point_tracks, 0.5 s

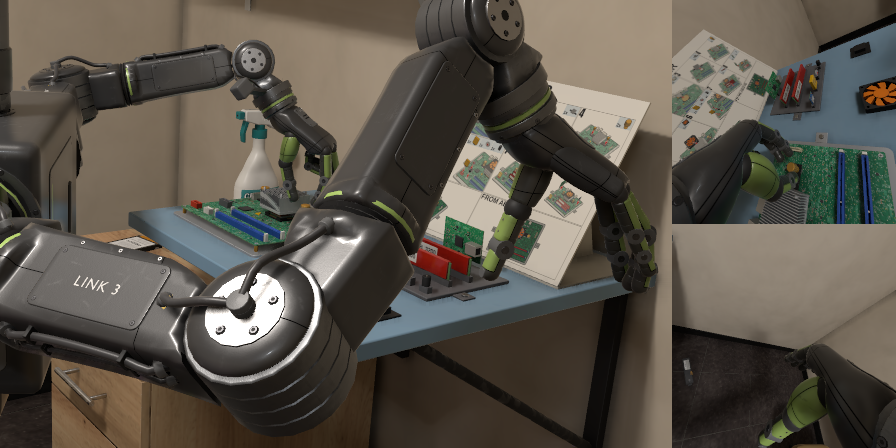R 188 38 834, -8 96 28, 99 4 14, 96, tips 15 -12 123, 21 106 124, 4 106 125, -13 107 122, -28 104 102. L -48 -45 1563, -8 96 28, -96 -15 22, 21, tips 16 -29 124, 24 -65 126, 6 -65 125, -10 -41 59, -22 -40 54. Base. Camera 1253, 7 -96 -28
0: (579.4, 127.4, 0.800)
1: (491.8, 265.7, 0.826)
2: (623.9, 269.9, 0.842)
3: (0.015, -0.012, 0.123)
4: (0.021, 0.106, 0.124)
5: (0.004, 0.106, 0.125)
6: (-0.013, 0.107, 0.122)
7: (-0.028, 0.104, 0.102)
10: (310.5, 119.0, 1.530)
11: (292.3, 192.4, 1.568)
12: (317.3, 196.1, 1.558)
13: (0.016, -0.029, 0.124)
14: (0.024, -0.065, 0.126)
15: (0.006, -0.065, 0.125)
16: (-0.010, -0.041, 0.059)
17: (-0.022, -0.040, 0.054)
base: (0.000, 0.000, 0.000)

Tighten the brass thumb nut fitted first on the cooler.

0: (579.2, 127.1, 0.800)
1: (491.8, 265.4, 0.826)
2: (623.8, 269.5, 0.843)
10: (310.5, 114.7, 1.528)
11: (292.3, 188.3, 1.565)
12: (317.5, 191.8, 1.557)
13: (0.016, -0.028, 0.124)
14: (0.023, -0.064, 0.126)
15: (0.006, -0.065, 0.126)
16: (-0.010, -0.041, 0.065)
17: (-0.021, -0.039, 0.059)
